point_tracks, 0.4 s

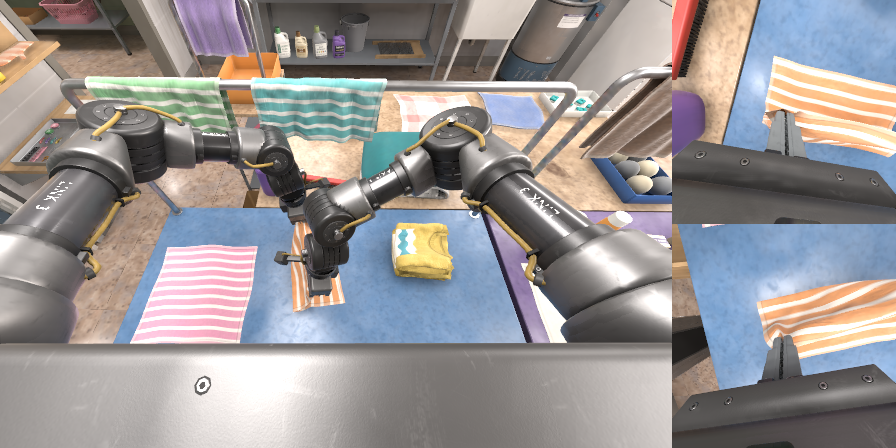R -60 155 665, -20 51 84, -14 -86 49, 2. L -95 -19 774, 11 42 90, 14 89 -43, 2. Base. Head 0 58. Camera 1625, 0 -53 -85
0: (318.5, 265.2, 0.564)
1: (312.5, 286.4, 0.659)
2: (311.7, 278.3, 0.670)
10: (293.8, 196.6, 0.666)
11: (304.1, 219.8, 0.769)
12: (303.4, 213.5, 0.779)
base: (0.000, 0.000, 0.000)
head: (-0.001, 1.013)

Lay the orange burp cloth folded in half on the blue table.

0: (334.9, 265.6, 0.597)
1: (329.1, 286.4, 0.692)
2: (327.6, 278.0, 0.704)
10: (308.0, 201.9, 0.697)
11: (316.2, 223.1, 0.801)
12: (315.0, 216.4, 0.811)
